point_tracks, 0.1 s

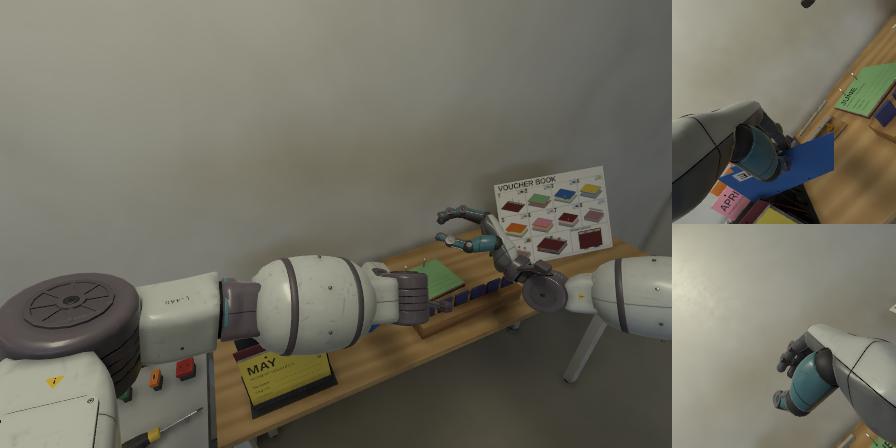R 268 9 784, -95 -12 29, 26 -83 49, 33, tips 21 31 153, 34 85 155, 9 85 154. L 75 192 782, -22 68 70, 13 73 -67, 0, tips 21 -48 152, 33 -65 154, 6 -64 154. Base. Camera 822, -10 -83 -55
0: (496.7, 232.5, 0.748)
1: (442.4, 235.6, 0.771)
2: (444.3, 217.6, 0.797)
3: (0.021, 0.031, 0.153)
4: (0.034, 0.085, 0.155)
5: (0.009, 0.085, 0.154)
10: (381.0, 273.2, 0.698)
11: (366.3, 304.5, 0.776)
12: (364.8, 297.2, 0.789)
13: (0.021, -0.048, 0.152)
14: (0.033, -0.065, 0.154)
15: (0.006, -0.064, 0.154)
base: (0.000, 0.000, 0.000)

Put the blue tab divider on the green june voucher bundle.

0: (496.3, 232.5, 0.749)
1: (442.0, 235.5, 0.771)
2: (443.9, 217.6, 0.797)
10: (389.6, 253.2, 0.678)
11: (375.4, 286.6, 0.758)
12: (374.0, 279.4, 0.771)
13: (0.025, -0.075, 0.141)
14: (0.030, -0.052, 0.148)
15: (0.007, -0.051, 0.146)
